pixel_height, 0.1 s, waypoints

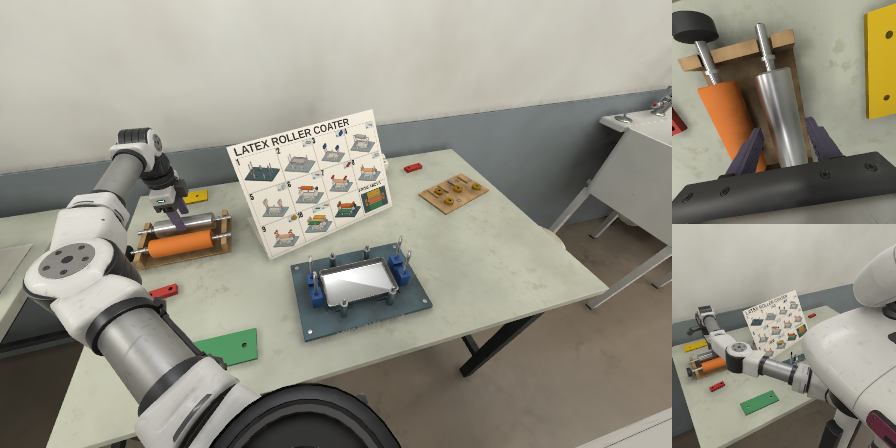R -427 515 535, 0 100 0, -27 0 96, 59. Base. Head -15 45. Camera 579, 0 71 70, 100 0 0

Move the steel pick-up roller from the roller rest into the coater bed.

R185223040500500500500 B500500500
